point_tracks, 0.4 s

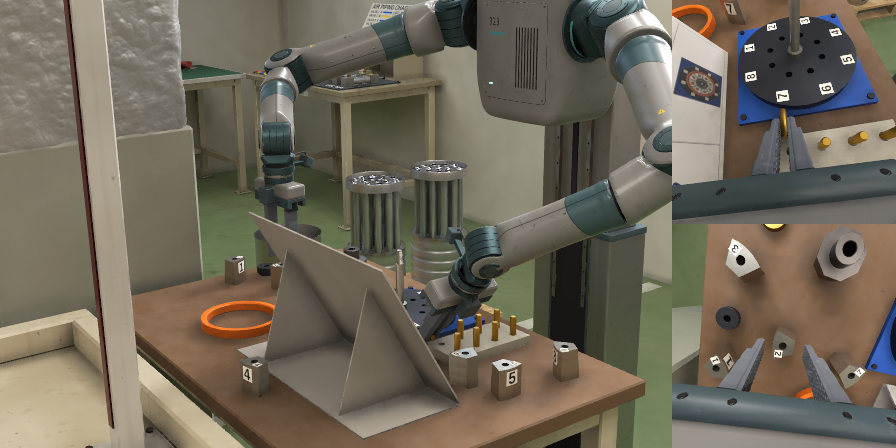R -117 66 2107, 3 96 28, 61 20 -76, 60. L 173 203 1780, -31 60 74, 85 -17 49, 11. Base. Camera 725, -3 -96 -28
0: (279.1, 200.4, 2.073)
1: (271.6, 249.0, 2.137)
2: (292.4, 257.1, 2.076)
10: (453.3, 296.8, 1.691)
11: (434.3, 329.8, 1.787)
12: (420.9, 333.6, 1.772)
base: (0.000, 0.000, 0.000)

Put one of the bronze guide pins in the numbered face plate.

0: (279.2, 200.4, 2.073)
1: (271.6, 249.0, 2.137)
2: (292.4, 257.1, 2.076)
10: (440.0, 262.3, 1.695)
11: (424.0, 298.3, 1.790)
12: (411.5, 301.1, 1.778)
